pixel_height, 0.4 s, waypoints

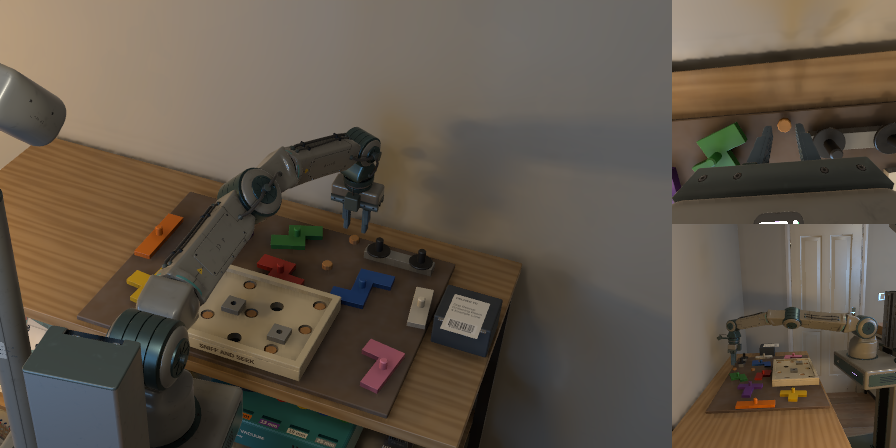R 119 1301 1760, 3 100 9, 94 1 -35, 32. Base. Camera 1363, 3 59 80, 100 -6 0

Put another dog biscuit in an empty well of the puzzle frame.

R355234033500500500508 B500500500
